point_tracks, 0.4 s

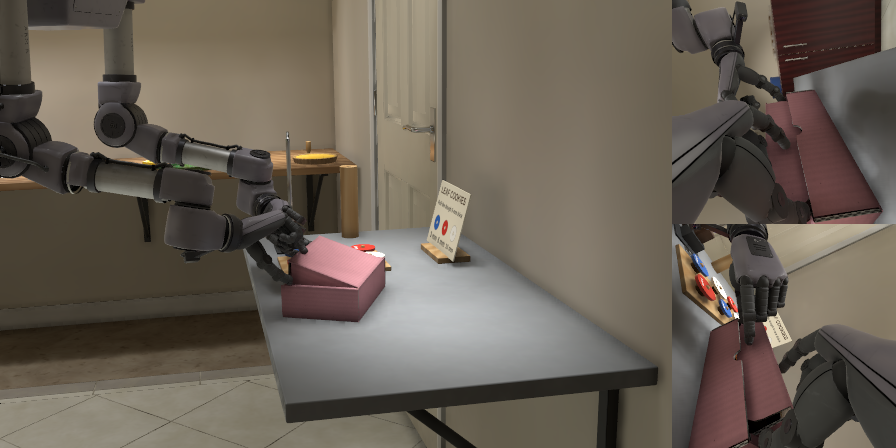R -72 68 1434, 70 65 29, 38 -68 62, 42, tips 13 7 123, 24 85 125, 5 44 74, -11 40 66, -27 38 59. L -52 54 1571, 82 52 -23, 29 -2 96, 40, tips 15 -9 125, 24 -85 125, 5 -43 74, -11 -40 66, -27 -37 60. Base. Camera 1247, -3 -98 -21
0: (245.9, 217.2, 1.400)
1: (287.4, 273.5, 1.415)
2: (301.8, 248.8, 1.454)
3: (0.013, 0.007, 0.123)
4: (0.024, 0.085, 0.125)
5: (0.005, 0.044, 0.074)
6: (-0.011, 0.040, 0.066)
7: (-0.027, 0.038, 0.059)
10: (259.9, 218.8, 1.599)
11: (313.3, 249.6, 1.600)
12: (303.6, 251.3, 1.543)
13: (0.015, -0.009, 0.125)
14: (0.024, -0.085, 0.125)
15: (0.005, -0.043, 0.074)
16: (-0.011, -0.040, 0.066)
17: (-0.027, -0.037, 0.060)
base: (0.000, 0.000, 0.000)

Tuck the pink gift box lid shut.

0: (244.3, 219.3, 1.411)
1: (286.6, 275.2, 1.417)
2: (301.2, 251.3, 1.460)
3: (0.016, 0.006, 0.124)
4: (0.024, 0.084, 0.126)
6: (-0.012, 0.040, 0.066)
10: (260.4, 219.6, 1.604)
11: (315.1, 249.5, 1.609)
12: (302.7, 251.9, 1.539)
13: (0.020, 0.004, 0.123)
14: (0.024, -0.086, 0.126)
15: (0.005, -0.043, 0.075)
